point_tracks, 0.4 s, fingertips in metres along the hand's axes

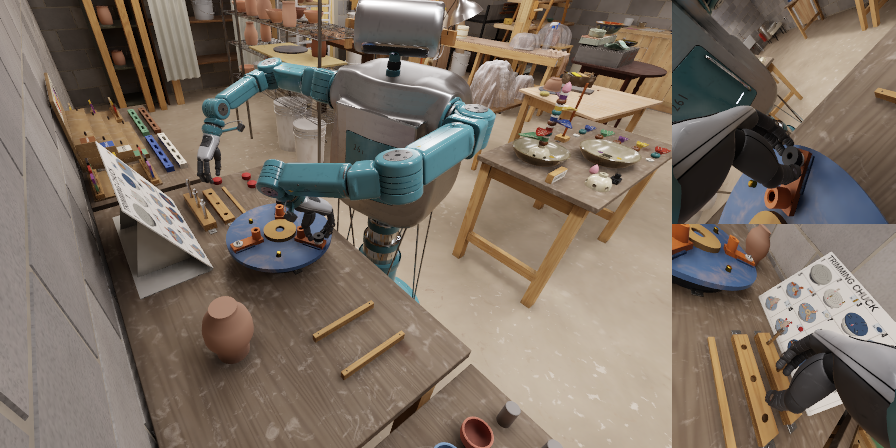R -420 -164 1163, -3 79 61, -30 58 -76, 35, tips 15 22 124, 24 72 125, 6 71 126. L -47 28 920, -3 78 63, -86 30 -41, 25, tips 14 -25 124, 24 -66 126, 6 -63 126. Base. Camera 706, 3 -79 -61
0: (205.1, 142.4, 1.090)
1: (216.8, 171.5, 1.184)
2: (207.6, 179.0, 1.142)
3 thumb: (0.015, 0.022, 0.124)
4 index: (0.024, 0.072, 0.125)
5 middle: (0.006, 0.071, 0.126)
10: (317.3, 196.5, 0.845)
11: (310.1, 235.8, 0.911)
12: (324.8, 230.7, 0.929)
13 thumb: (0.014, -0.025, 0.124)
14 index: (0.024, -0.066, 0.126)
15 middle: (0.006, -0.063, 0.126)
base: (0.000, 0.000, 0.000)

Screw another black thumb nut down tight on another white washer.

0: (205.0, 142.4, 1.089)
1: (216.8, 171.5, 1.183)
2: (207.5, 179.0, 1.142)
3 thumb: (0.015, 0.021, 0.124)
10: (317.5, 195.5, 0.841)
11: (313.2, 238.7, 0.895)
12: (322.1, 226.8, 0.936)
13 thumb: (0.015, -0.022, 0.124)
14 index: (0.024, -0.072, 0.126)
15 middle: (0.006, -0.072, 0.125)
